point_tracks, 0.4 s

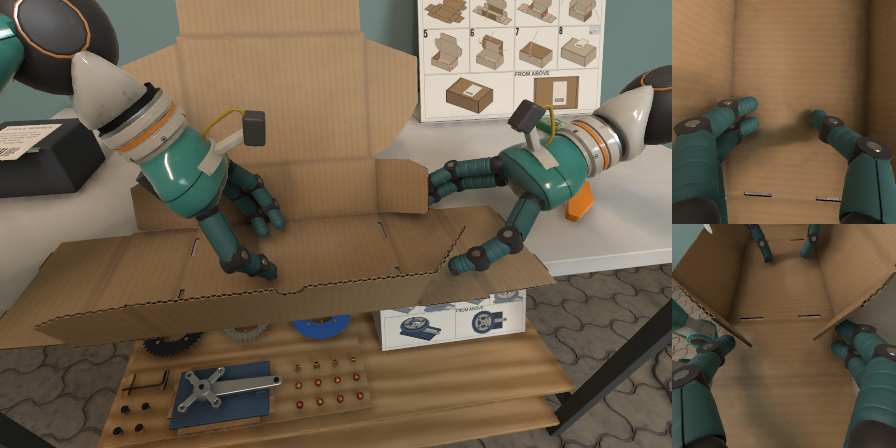R 119 1 369, -84 49 24, -15 -62 77, 100, tips 0 -59 146, 12 58 147, -12 57 146. L -78 22 360, 45 61 65, 13 68 -72, 52, tips 0 35 146, 12 -34 147, -12 -34 147. Base. Head -8 39. Camera 1045, 0 -78 -63
0: (543.1, 168.3, 0.340)
1: (462.7, 261.6, 0.323)
2: (420.9, 195.0, 0.415)
3: (0.000, -0.059, 0.146)
4: (0.012, 0.058, 0.147)
5: (-0.012, 0.057, 0.146)
10: (184.0, 163.8, 0.282)
11: (264.2, 267.2, 0.334)
12: (265.9, 220.8, 0.386)
13: (0.000, 0.035, 0.146)
14: (0.012, -0.034, 0.147)
15: (-0.012, -0.034, 0.147)
base: (0.000, 0.000, 0.000)
head: (-0.142, 0.679)

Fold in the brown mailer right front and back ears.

0: (535.7, 167.7, 0.341)
1: (451.8, 255.5, 0.329)
2: (416.9, 197.9, 0.410)
3: (0.000, -0.053, 0.147)
4: (0.012, 0.047, 0.148)
5: (-0.012, 0.046, 0.147)
10: (192.1, 179.3, 0.290)
11: (269.0, 276.6, 0.344)
12: (269.6, 230.2, 0.395)
13: (0.000, 0.032, 0.147)
15: (-0.012, -0.036, 0.148)
